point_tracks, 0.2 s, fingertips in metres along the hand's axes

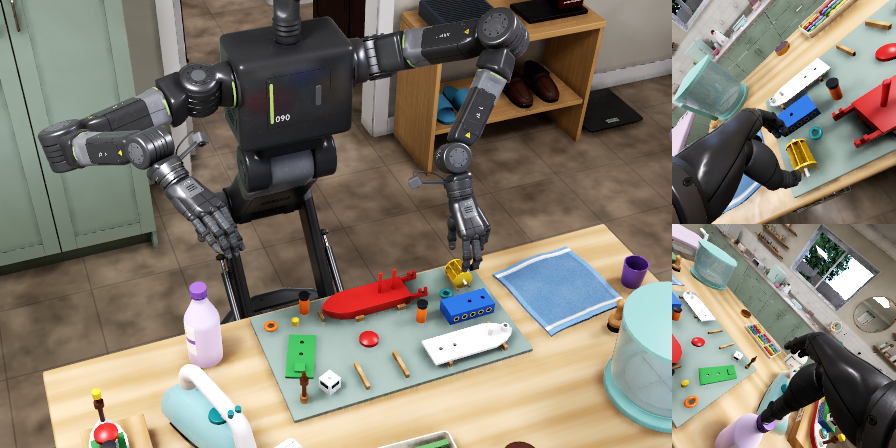R -224 33 1726, 24 87 42, 69 15 -70, 96, tips 15 -12 123, 21 106 124, 4 106 125, -13 107 122, -28 104 102. L 280 71 2026, -1 77 64, -37 -59 72, 62, tips 15 -8 124, 24 -85 125, 6 -86 125, -10 -40 67, -21 -39 60. Base. Camera 1429, 1 -77 -64
0: (199.4, 184.6, 1.675)
1: (200.7, 235.5, 1.767)
2: (237.1, 245.4, 1.685)
3 thumb: (0.015, -0.012, 0.123)
4 index: (0.021, 0.106, 0.124)
5 middle: (0.004, 0.106, 0.125)
6 ring: (-0.013, 0.107, 0.122)
7 little: (-0.028, 0.104, 0.102)
10: (464.9, 212.9, 1.950)
11: (451.0, 243.3, 2.055)
12: (467.9, 265.8, 1.996)
13 thumb: (0.015, -0.008, 0.124)
14 index: (0.024, -0.085, 0.125)
15 middle: (0.006, -0.086, 0.125)
16 ring: (-0.010, -0.040, 0.067)
17 little: (-0.021, -0.039, 0.060)
base: (0.000, 0.000, 0.000)

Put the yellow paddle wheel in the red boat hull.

0: (199.2, 184.6, 1.675)
1: (200.5, 235.4, 1.767)
2: (236.9, 245.3, 1.685)
10: (464.6, 219.1, 1.961)
11: (451.0, 249.3, 2.066)
12: (467.3, 271.2, 2.009)
13 thumb: (0.015, -0.010, 0.124)
14 index: (0.024, -0.083, 0.125)
15 middle: (0.006, -0.083, 0.125)
